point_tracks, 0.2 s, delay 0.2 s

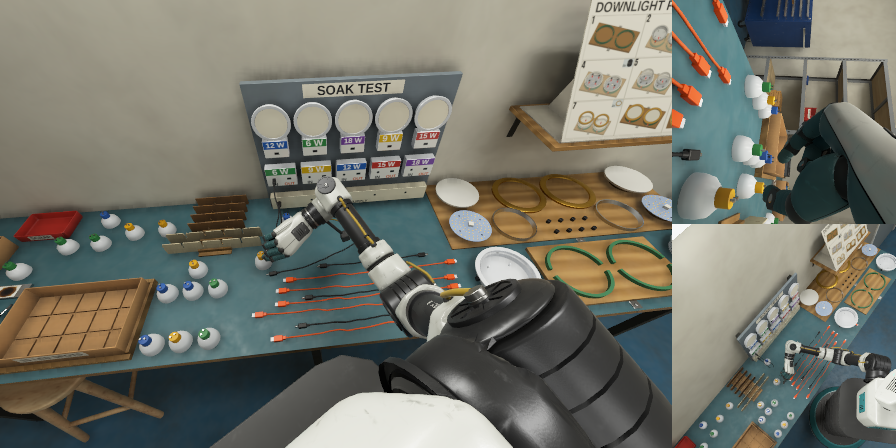R -178 72 735, -79 30 54, -28 61 -75, 14, tips 15 26 125, 15 67 125, 7 43 74, -10 40 66, -21 39 60. Base. Head -36 50. Camera 717, 0 -64 -77
0: (300.8, 237.8, 0.671)
1: (271.3, 245.7, 0.748)
2: (265.6, 254.3, 0.723)
3: (0.015, 0.026, 0.125)
4: (0.015, 0.067, 0.125)
5: (0.007, 0.043, 0.074)
6: (-0.010, 0.040, 0.066)
7: (-0.021, 0.039, 0.060)
base: (0.000, 0.000, 0.000)
head: (-0.629, 0.868)

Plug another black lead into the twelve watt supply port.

0: (303.6, 244.9, 0.696)
1: (271.5, 252.1, 0.763)
2: (268.5, 262.2, 0.741)
3: (0.014, 0.026, 0.124)
